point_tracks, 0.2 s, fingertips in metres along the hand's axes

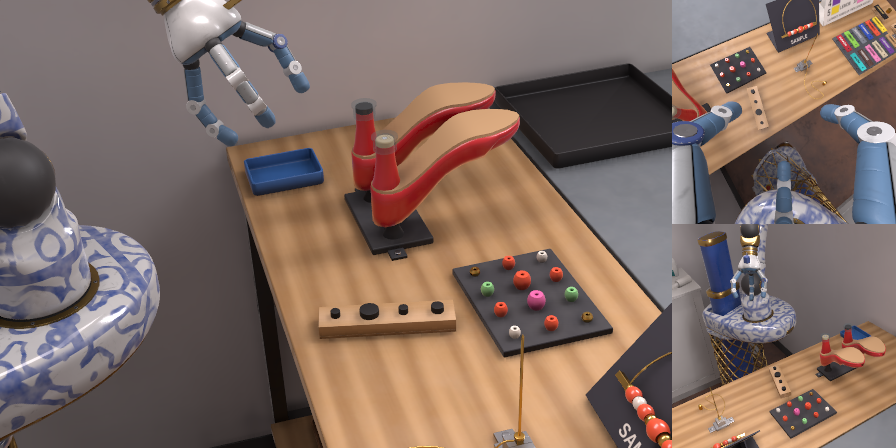R -83 -127 1160, 58 79 21, -65 60 -47, 97, tips 0 -61 147, 47 27 147, -47 27 147. Camera 857, -7 -84 -54
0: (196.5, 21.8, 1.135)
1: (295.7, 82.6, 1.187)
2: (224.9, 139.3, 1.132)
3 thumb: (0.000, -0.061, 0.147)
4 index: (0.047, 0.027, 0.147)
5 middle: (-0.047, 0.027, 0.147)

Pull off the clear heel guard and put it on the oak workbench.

0: (208.7, 19.4, 1.146)
1: (303.5, 75.4, 1.201)
2: (247.1, 129.9, 1.167)
3 thumb: (0.000, -0.053, 0.147)
4 index: (0.037, 0.021, 0.147)
5 middle: (-0.037, 0.021, 0.147)
